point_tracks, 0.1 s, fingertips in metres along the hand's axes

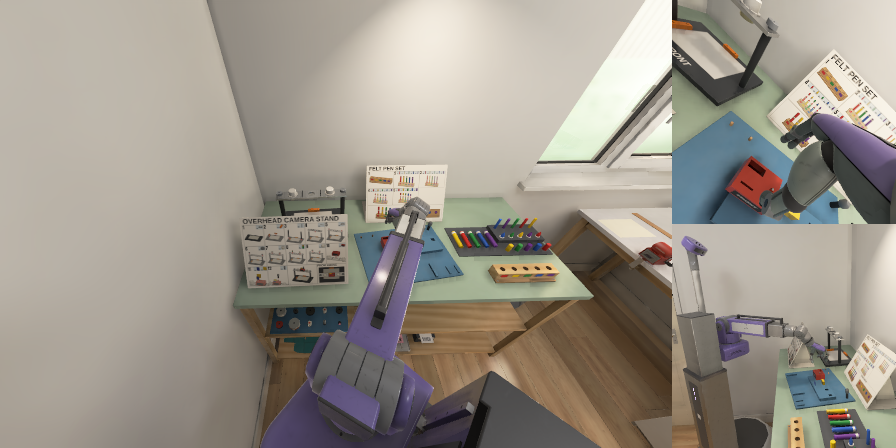R 249 17 1013, -1 72 69, -20 -68 71, 71, tips 15 4 122, 23 91 123, 6 91 123, -8 31 78, -18 32 71. Base. Head -49 44. Camera 1668, 0 -73 -69
0: (395.7, 206.0, 0.930)
1: (394.5, 234.1, 0.981)
2: (386.9, 220.0, 1.046)
3 thumb: (0.015, 0.004, 0.122)
4 index: (0.023, 0.091, 0.123)
5 middle: (0.006, 0.091, 0.123)
6 ring: (-0.008, 0.031, 0.078)
7 little: (-0.018, 0.032, 0.071)
base: (0.000, 0.000, 0.000)
head: (-0.847, 0.759)

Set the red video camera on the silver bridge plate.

0: (397.0, 212.9, 0.947)
1: (395.7, 240.1, 0.998)
2: (388.6, 225.9, 1.063)
